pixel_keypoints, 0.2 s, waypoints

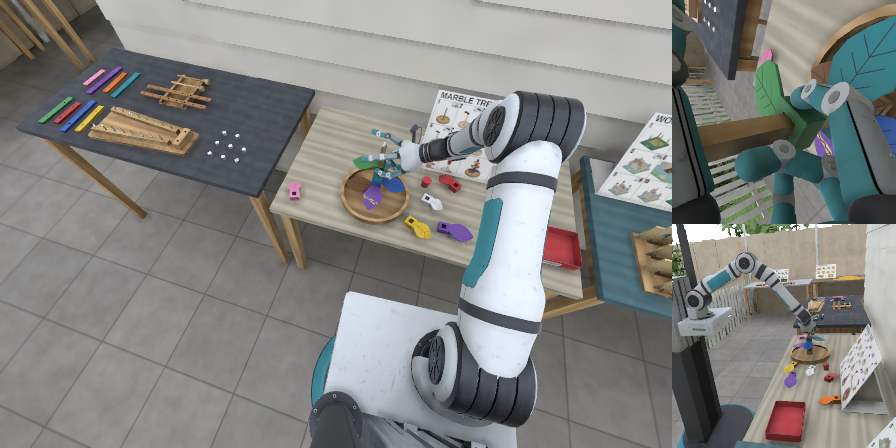R 151 -207 953, -78 6 63, 26 93 24, 85, tips 0 -106 138, 23 -8 148, -12 -17 93, -15 20 148, -97 -32 140. Camera 1649, 0 -48 -88

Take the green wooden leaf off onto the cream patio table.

R579382454541373459547414456t500500500i486507493m500500500r512489493l500500500
